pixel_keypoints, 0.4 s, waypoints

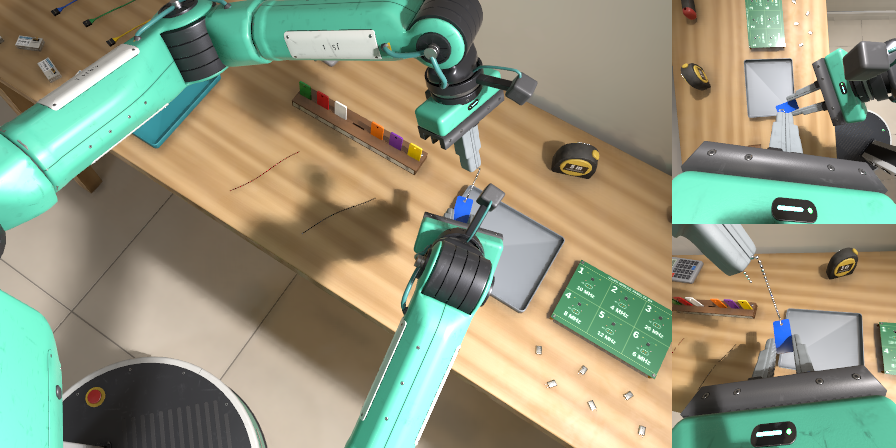R 188 -6 903, 22 -33 92, 95 29 -12, 24. L 186 -88 825, 29 65 70, -74 62 -27, 0. Camera 975, 0 -39 -92

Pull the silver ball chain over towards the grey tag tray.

R620537500616490499628496502 L619299500626411499638396501
